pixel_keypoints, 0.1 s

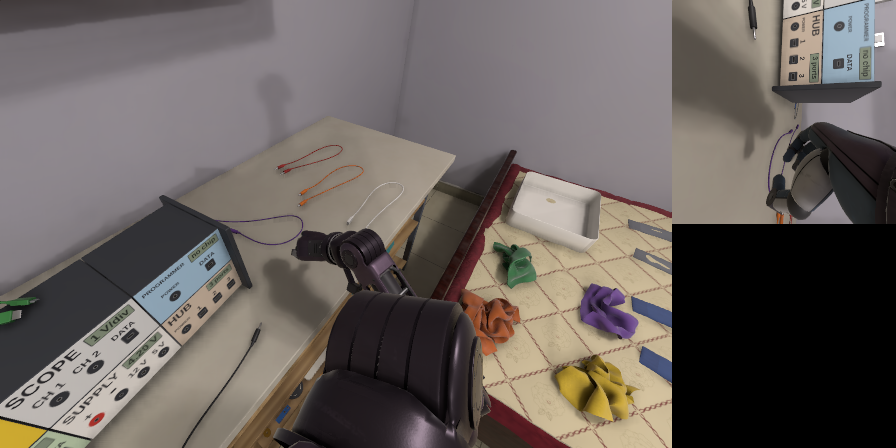R -57 65 655, -3 4 100, -100 -2 -3, 10, tips 15 24 91, 15 56 92, 6 36 62, -9 34 56, -18 33 50. Base. Head -65 44. Camera 1367, 0 -71 -70

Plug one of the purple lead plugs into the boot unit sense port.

R465500434478515443462509445t500499500i500501500m500500500r500500499l500500500 B500500500
